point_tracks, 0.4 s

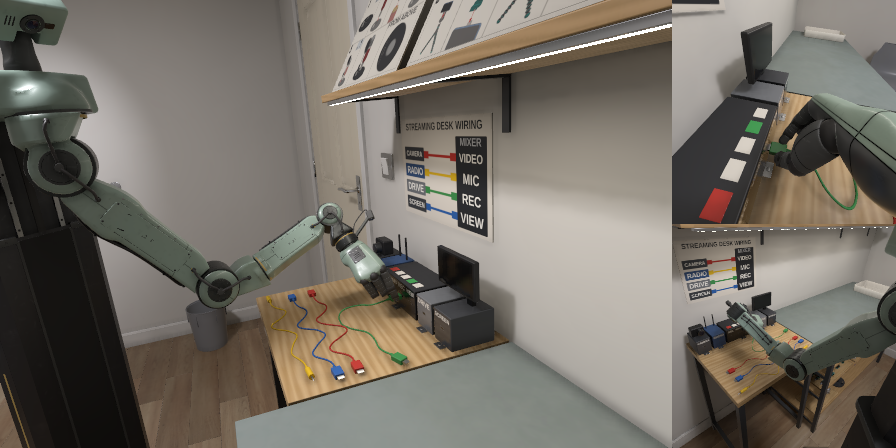R 146 182 1075, 54 78 32, 19 26 -95, 4, tips 17 41 148, 21 75 150, 9 54 76, -13 52 68. Base. Camera 504, -10 -97 -24
0: (367.0, 258.1, 1.037)
1: (389.2, 290.4, 1.087)
2: (392.1, 294.2, 1.064)
3: (0.017, 0.041, 0.148)
4: (0.021, 0.075, 0.150)
5: (0.009, 0.054, 0.076)
6: (-0.013, 0.052, 0.068)
base: (0.000, 0.000, 0.000)

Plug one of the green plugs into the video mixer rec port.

0: (370.3, 257.8, 1.041)
1: (392.7, 290.2, 1.088)
2: (395.1, 293.4, 1.069)
3: (0.023, 0.062, 0.142)
4: (0.024, 0.053, 0.142)
5: (0.008, 0.054, 0.076)
6: (-0.013, 0.051, 0.068)
